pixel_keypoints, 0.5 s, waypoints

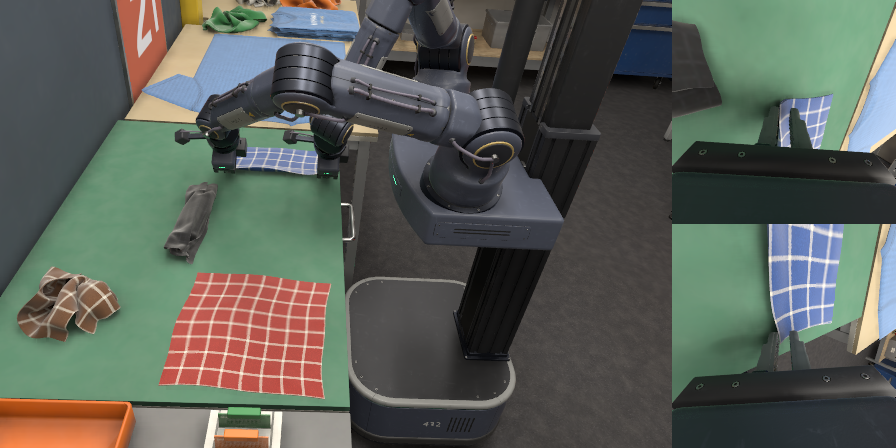R -23 -131 1274, -7 31 95, 3 -95 31, 14. L -250 -142 1261, -7 32 95, 3 -95 32, 14. Base. Camera 1443, 7 -79 -61

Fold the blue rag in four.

R493375473490423472491404474 L386368471394395473392416473 B500500500
